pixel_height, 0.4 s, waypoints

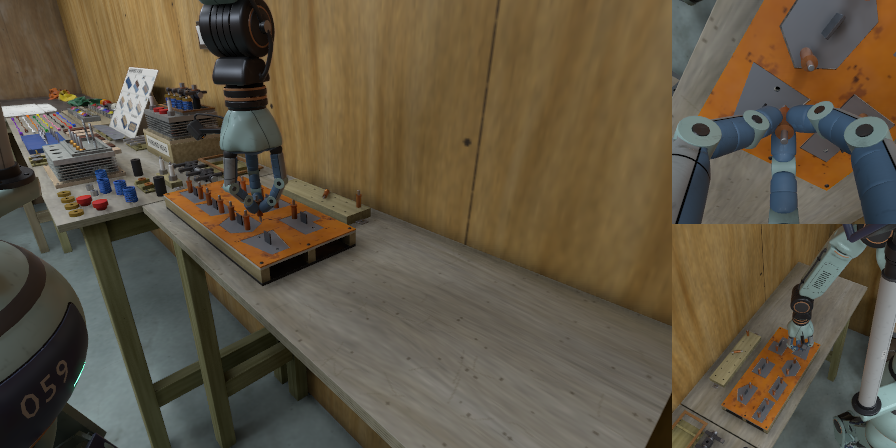R -128 230 579, 1 100 0, 69 -1 72, 3, tips 0 -10 145, 9 5 145, -8 4 146. Base. Camera 289, -1 42 91, 100 2 0

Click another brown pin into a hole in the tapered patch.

R256213043500500500504t500516491i480488486m521488485
